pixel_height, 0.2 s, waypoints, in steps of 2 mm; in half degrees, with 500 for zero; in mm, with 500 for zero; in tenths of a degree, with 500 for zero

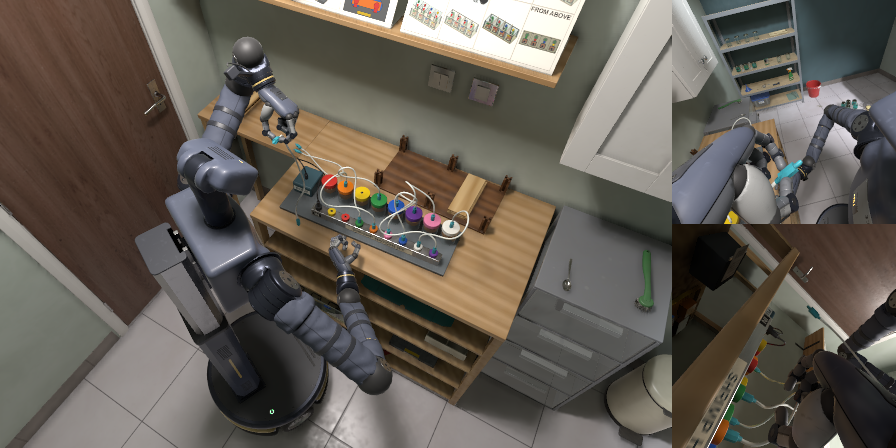R 17 1257 837, 52 -12 85, -85 -12 51, 11, tips 17 29 107, 18 65 108, 6 44 74, -10 41 66, -22 40 59. L -167 788 818, -16 91 -39, -92 0 39, 2, tips 19 -34 107, 20 -57 107, 7 -45 63, -10 -44 56, -22 -42 51. Base. Camera 2204, -2 81 58, 100 3 0

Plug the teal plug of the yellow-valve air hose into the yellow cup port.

R348237474499500500501t500500500i500500500m500500500r500500500l500500500 L277142708500500500498t502491496i500508495m500500499r500500500l500500500 B500500500
